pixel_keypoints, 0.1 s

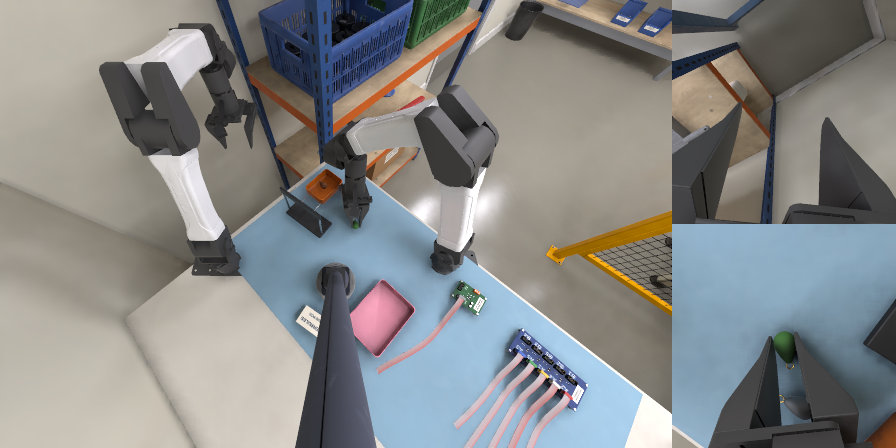R 59 1 661, 3 74 67, -100 7 -4, 20. L -297 -239 677, -1 49 87, -100 2 -2, 75. Camera 620, 0 -41 -91

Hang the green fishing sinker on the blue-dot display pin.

R520448500524498500513500500 L384325500
